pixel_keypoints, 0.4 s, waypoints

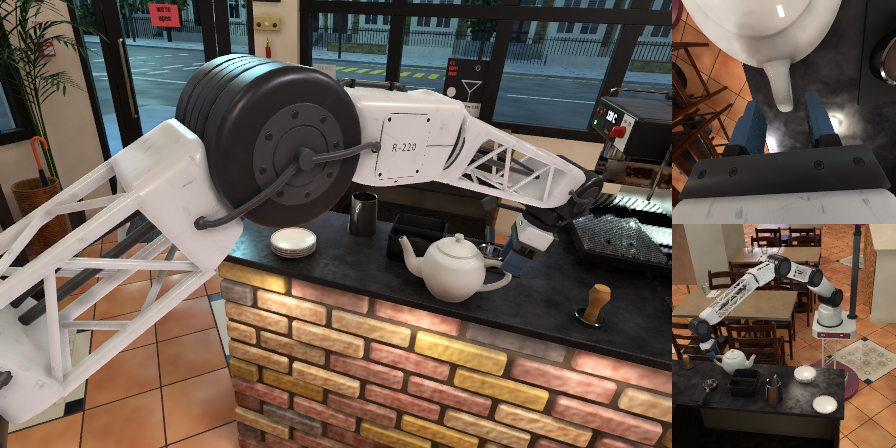R 374 79 828, -31 80 52, 33 -42 84, 45. Camera 543, 4 -89 -46

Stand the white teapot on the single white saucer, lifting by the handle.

R688516537657590539657569530
